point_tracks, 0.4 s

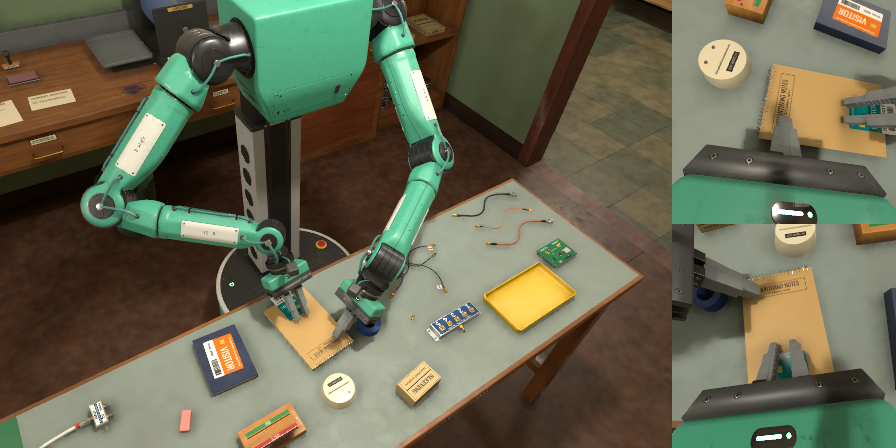R -88 218 1235, 32 90 28, -77 42 -48, 17. L 7 259 1202, -51 82 27, -64 -57 52, 0. Camera 1061, 6 -70 -71
0: (282.3, 268.5, 1.201)
1: (305.2, 307.4, 1.244)
2: (293.2, 315.0, 1.226)
10: (364.2, 292.1, 1.169)
11: (335.4, 328.3, 1.207)
12: (340.7, 333.9, 1.197)

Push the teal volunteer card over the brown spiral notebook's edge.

0: (280.7, 266.3, 1.193)
1: (305.3, 305.3, 1.234)
2: (292.6, 312.9, 1.219)
10: (363.8, 292.9, 1.170)
11: (335.2, 329.0, 1.208)
12: (340.5, 334.7, 1.198)
